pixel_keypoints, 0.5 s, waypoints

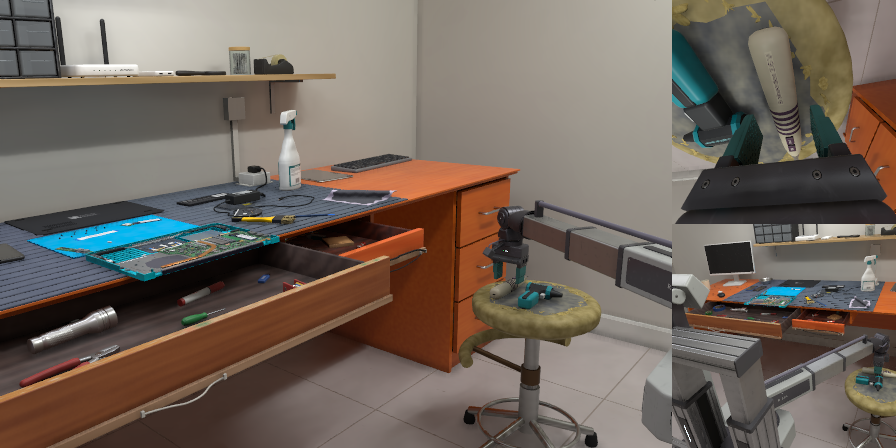R 523 159 1870, 2 97 24, -74 -14 66, 60. Base. Camera 1147, -2 -97 -24

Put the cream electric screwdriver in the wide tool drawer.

R672534504682594504659586504
